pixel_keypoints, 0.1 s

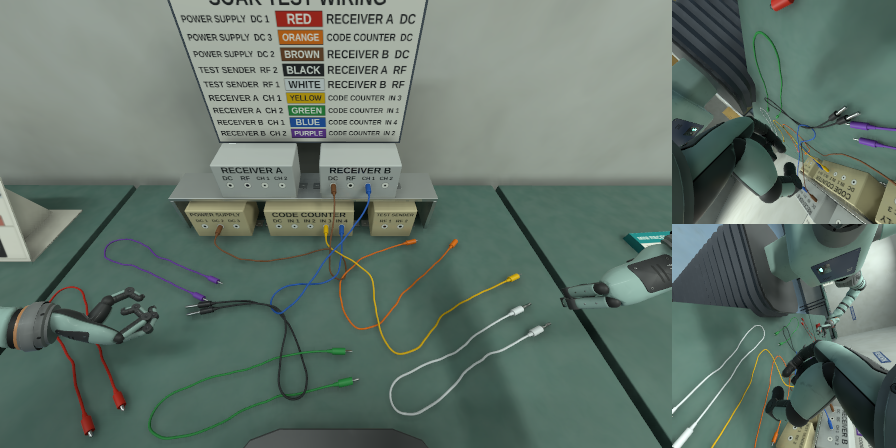R 351 108 382, -11 41 91, -94 24 -23, 9, tips 15 24 90, 15 54 92, 6 37 62. L -327 134 455, 50 -45 74, -74 -66 10, 8, tips 14 -24 90, 15 -55 92, 5 -36 62. Base. Head 0 39. Camera 553, 0 -68 -73

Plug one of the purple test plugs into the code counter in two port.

R840581500t500500500i500501500m500500500 L243675546331608508337630500t500500500i500500500m500500500 B500500500
